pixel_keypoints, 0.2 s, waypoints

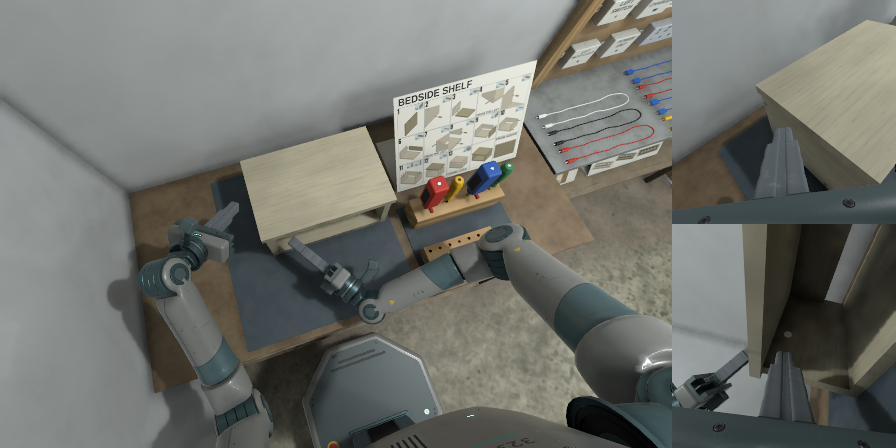R -109 50 870, -78 -62 11, -4 22 97, 0. L -256 -39 831, 24 -54 81, 96 27 -10, 0. Base. Camera 1810, 0 -35 -94

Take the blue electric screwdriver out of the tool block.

R509584466471539454472540465 L371516500402478499392474500
